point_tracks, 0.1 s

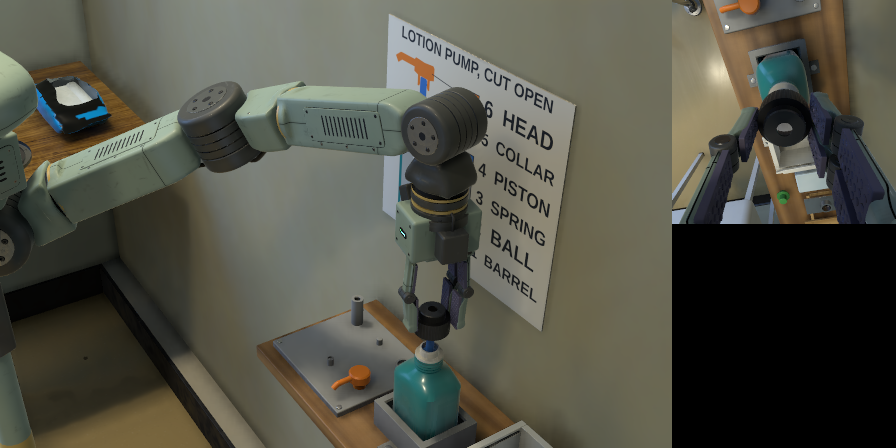R 115 104 1097, 0 85 53, 94 -18 28, 42. Camera 871, 0 -85 -53
0: (436.7, 225.5, 1.033)
1: (407.4, 315.8, 1.088)
2: (454.6, 305.0, 1.106)

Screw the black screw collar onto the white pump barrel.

0: (436.8, 234.7, 1.041)
1: (411.4, 324.9, 1.094)
2: (449.4, 313.1, 1.114)
